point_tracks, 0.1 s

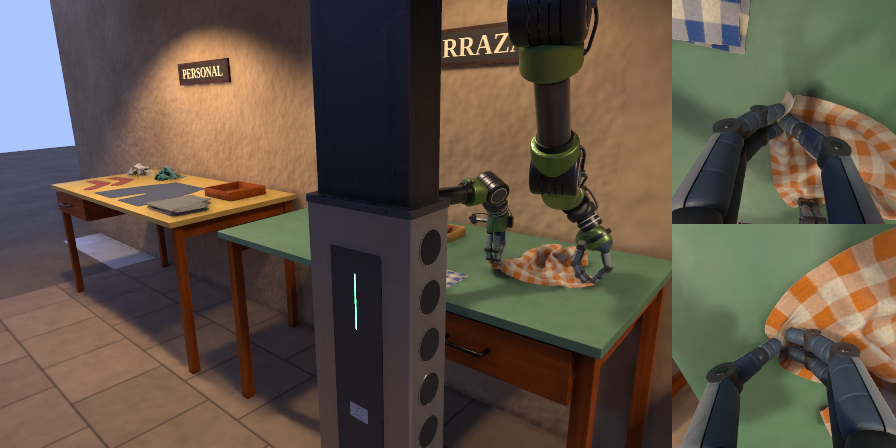R 711 151 1389, 4 96 26, -72 -15 67, 5, tips 0 -12 145, 12 10 146, -12 11 146. L 476 102 1471, 4 96 27, 61 -23 76, 0, tips 0 4 146, 12 -7 147, -12 -7 147. Base. Camera 1355, -4 -96 -26
0: (593.1, 236.0, 1.357)
1: (593.8, 278.1, 1.380)
2: (584.2, 276.0, 1.397)
3: (0.000, -0.012, 0.145)
4: (0.012, 0.010, 0.146)
5: (-0.012, 0.011, 0.146)
10: (497.4, 218.2, 1.439)
11: (496.7, 256.3, 1.478)
12: (494.2, 258.3, 1.463)
13: (0.000, 0.004, 0.146)
14: (0.012, -0.007, 0.147)
15: (-0.012, -0.007, 0.147)
base: (0.000, 0.000, 0.000)

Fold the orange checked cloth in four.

0: (593.1, 237.0, 1.357)
1: (592.7, 278.9, 1.382)
2: (585.0, 277.2, 1.395)
3: (0.000, -0.008, 0.145)
4: (0.012, 0.006, 0.146)
5: (-0.012, 0.007, 0.146)
10: (497.6, 218.3, 1.439)
11: (496.8, 256.4, 1.479)
12: (494.3, 258.4, 1.463)
13: (0.000, -0.016, 0.134)
14: (0.012, 0.007, 0.139)
15: (-0.012, 0.009, 0.139)
